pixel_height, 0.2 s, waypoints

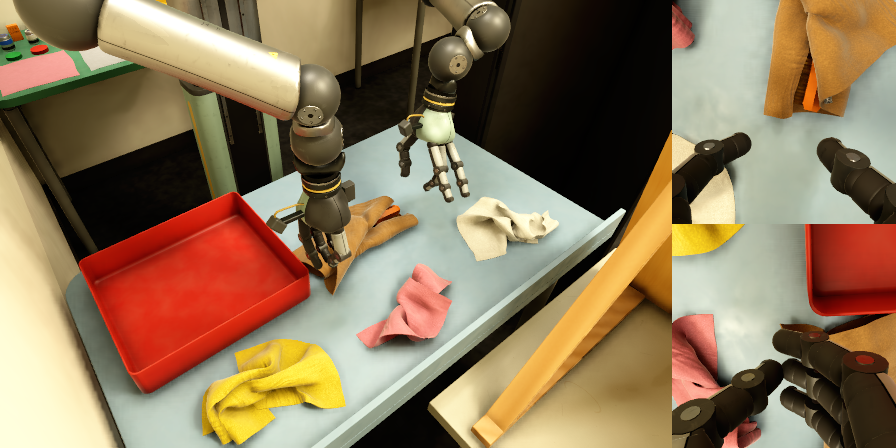R -21 600 525, 5 100 -7, -60 9 80, 0, tips 0 -9 144, 23 2 146, 0 5 147, -23 3 146. L 156 597 736, -18 96 -22, -62 7 79, 45, tips 0 32 145, 23 -101 131, 0 -30 147, -23 -103 129. Base. Camera 714, -1 70 71, 100 2 0

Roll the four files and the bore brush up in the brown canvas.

R328253112500500500518t500484501i500519502m500512500r500519502 L416176117500500500499t500500500i500498498m500501500r500501500 B500500500
